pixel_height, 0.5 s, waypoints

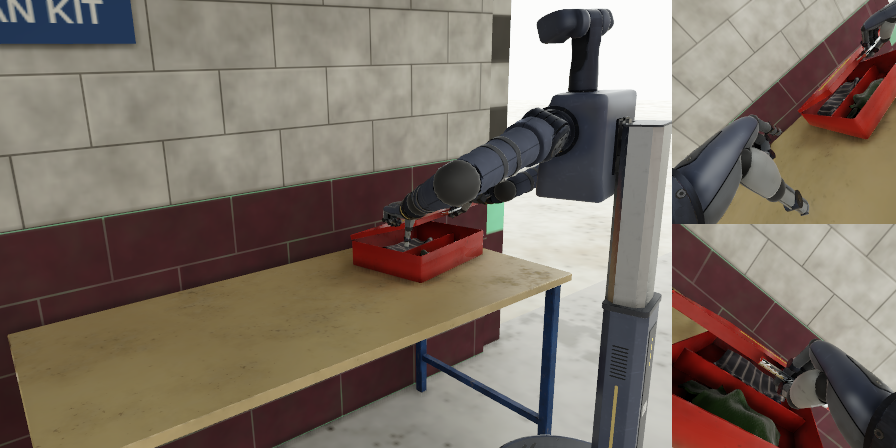R 404 487 1926, -40 83 38, -60 -55 58, 0, tips 14 43 123, 20 49 125, 4 44 123, -12 43 119, -27 50 109. L 170 443 1563, -13 90 42, 27 44 -86, 72, tips 15 12 123, 15 -105 124, 7 -44 74, -10 -40 67, -21 -39 60. Base. Camera 697, -1 25 97, 100 4 0

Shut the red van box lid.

R452215204500500499500t505527486i499483492m501498498r500500500l499500499 L398231254500500500499t500499500i500500500m500500500r500500500l500500500 B500500500
